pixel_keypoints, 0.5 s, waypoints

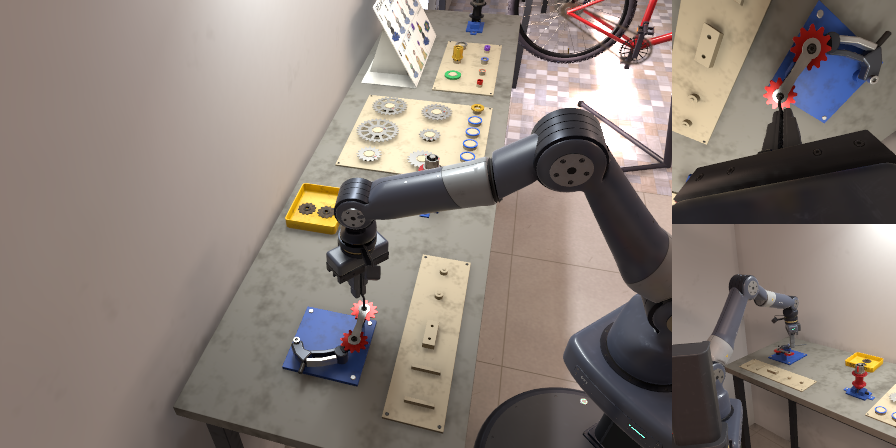R 44 129 1085, 4 73 68, -84 40 -38, 3. Base. Camera 929, -4 -74 -67

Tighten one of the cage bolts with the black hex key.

R523531502529593499521596505 B500500500
